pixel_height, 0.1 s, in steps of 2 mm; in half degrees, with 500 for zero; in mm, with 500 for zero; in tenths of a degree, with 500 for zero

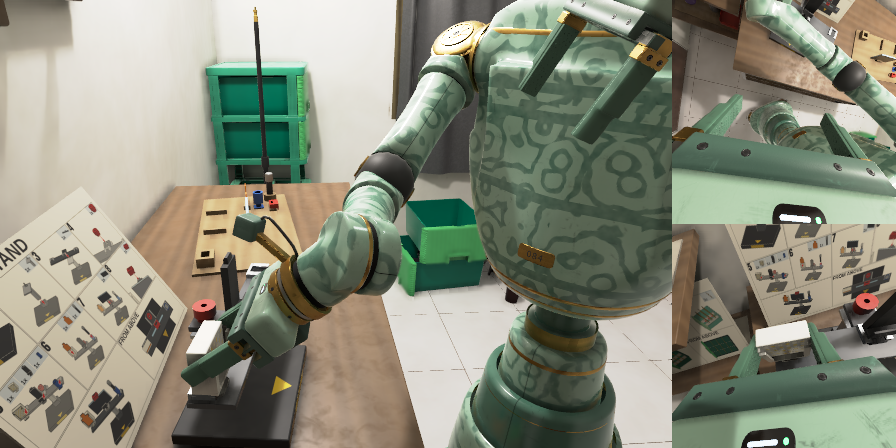R -146 332 418, -80 60 5, 5 -2 100, 60. L 220 71 469, -40 90 17, -7 -21 97, 110. Base. Camera 1302, 0 39 92, 100 0 0

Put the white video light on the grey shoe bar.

R200352484500500500490 L557102615500500500500 B500500500
